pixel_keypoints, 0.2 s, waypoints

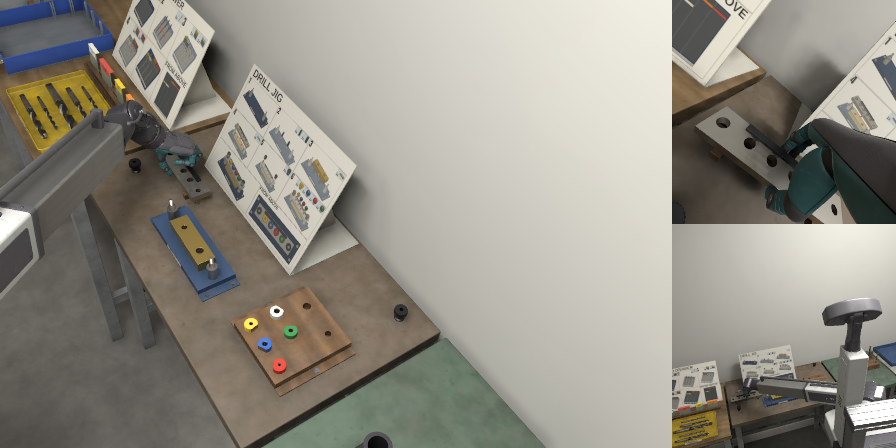R -392 -143 1559, -9 69 72, 82 -36 44, 43, tips 15 20 121, 23 77 123, 6 77 123, -9 31 76, -18 31 67. Base. Camera 1093, 9 -68 -72

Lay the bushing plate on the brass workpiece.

R340352494335414497353405493t503532489i499482497m499476493r500499496l502500496 B500500500
